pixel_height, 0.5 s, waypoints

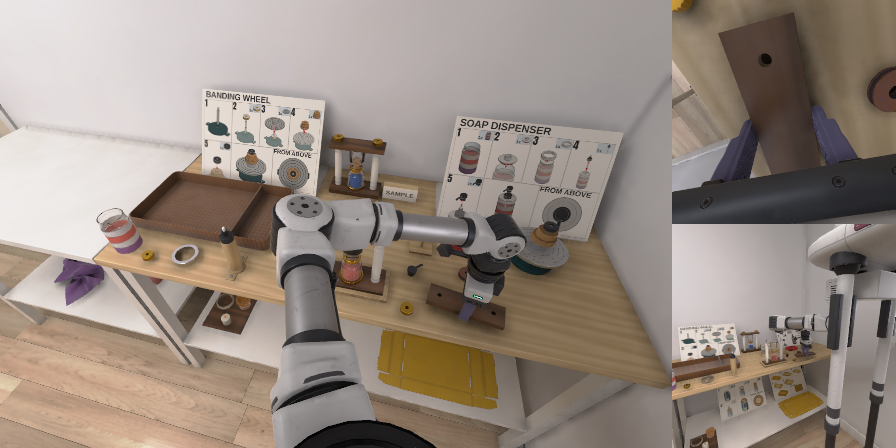R 299 632 390, 0 100 -1, 40 1 92, 53. Base. Head 13 44. Camera 660, 0 69 72, 100 0 0

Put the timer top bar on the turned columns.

R481268154500496501490 B500500500 E500500
